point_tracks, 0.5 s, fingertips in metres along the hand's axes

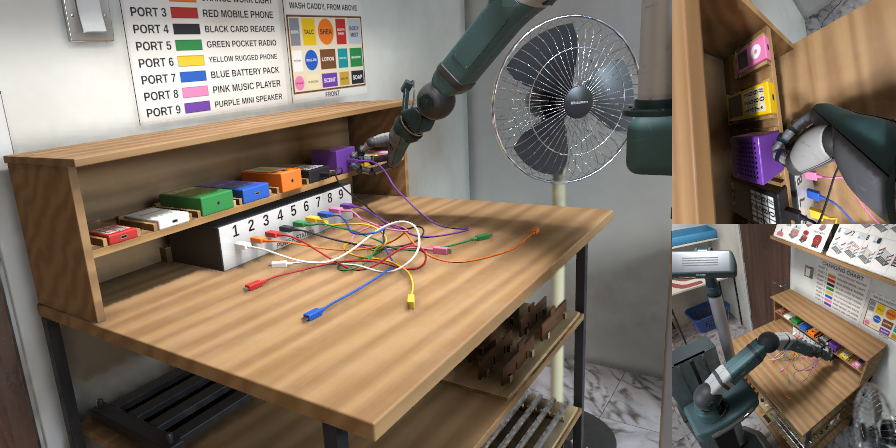R 44 -148 1330, -94 16 31, 33 66 68, 0, tips 17 44 121, 23 52 123, 1 55 125. Base. Camera 1117, -8 -96 -25
0: (407.0, 145.9, 1.293)
1: (353.2, 153.3, 1.324)
2: (356.0, 159.9, 1.337)
3 thumb: (0.017, 0.044, 0.121)
4 index: (0.023, 0.052, 0.123)
5 middle: (0.001, 0.055, 0.125)
base: (0.000, 0.000, 0.000)

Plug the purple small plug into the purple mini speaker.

0: (406.2, 146.6, 1.294)
1: (352.0, 152.5, 1.322)
2: (355.8, 161.4, 1.341)
3 thumb: (0.016, 0.035, 0.122)
4 index: (0.023, 0.059, 0.124)
5 middle: (0.002, 0.063, 0.125)
